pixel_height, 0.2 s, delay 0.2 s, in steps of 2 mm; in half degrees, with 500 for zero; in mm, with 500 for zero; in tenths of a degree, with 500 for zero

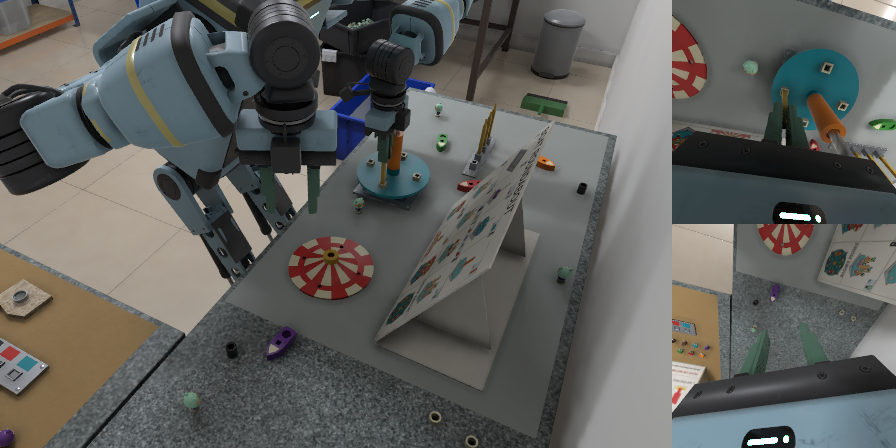R -55 420 516, -1 100 1, 100 1 0, 42. L 106 626 929, 2 100 0, 47 -1 88, 7. Base. Camera 1549, 0 66 75, 100 0 0

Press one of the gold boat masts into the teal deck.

R292201565 L385151464499500501493 B500500500
